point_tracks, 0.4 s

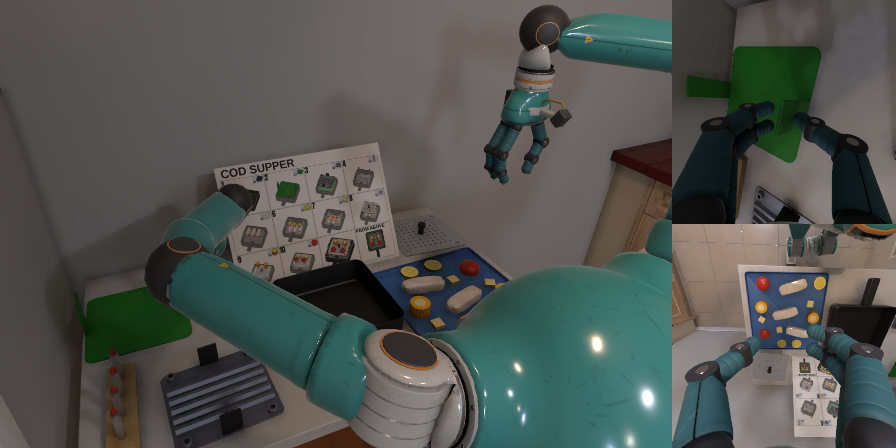R 320 -99 848, -1 86 52, -88 24 -40, 50, tips 0 -34 146, 12 33 147, -12 33 147. L -337 117 1022, -58 68 44, 72 19 67, 21, tips 0 19 145, 12 -18 147, -12 -19 147. Base. Camera 712, 0 -86 -52
0: (527.1, 102.4, 0.786)
1: (526.7, 164.6, 0.862)
2: (498.3, 172.0, 0.834)
3: (0.000, -0.034, 0.146)
4: (0.012, 0.033, 0.147)
5: (-0.012, 0.033, 0.147)
10: (205.7, 239.9, 0.969)
11: (188.8, 277.7, 1.035)
12: (171.2, 275.6, 1.008)
13: (0.000, 0.019, 0.145)
14: (0.012, -0.018, 0.147)
15: (-0.012, -0.019, 0.147)
base: (0.000, 0.000, 0.000)

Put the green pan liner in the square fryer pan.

0: (527.1, 102.4, 0.786)
1: (526.7, 164.5, 0.862)
2: (498.3, 172.0, 0.834)
10: (205.6, 239.7, 0.969)
11: (186.6, 277.4, 1.032)
12: (173.5, 275.9, 1.012)
13: (0.000, 0.015, 0.145)
14: (0.012, -0.012, 0.147)
15: (-0.012, -0.012, 0.147)
